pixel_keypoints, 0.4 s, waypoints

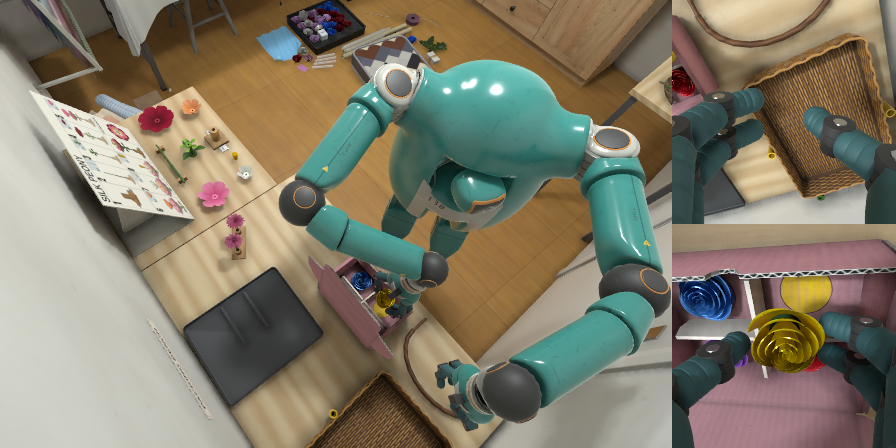R 127 193 991, -30 42 86, 59 79 -18, 45, tips 0 -31 145, 12 31 146, -12 30 147. L 219 322 721, -6 42 91, 25 88 -39, 26, tips 0 22 146, 12 -21 147, -12 -21 147. Base. Camera 1050, 7 -43 -90

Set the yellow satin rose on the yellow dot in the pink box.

R565596535539601530551627531t500502500i500500500m500498500 L639750499619773498608731501t500500500i500501500m500501500 B500500500
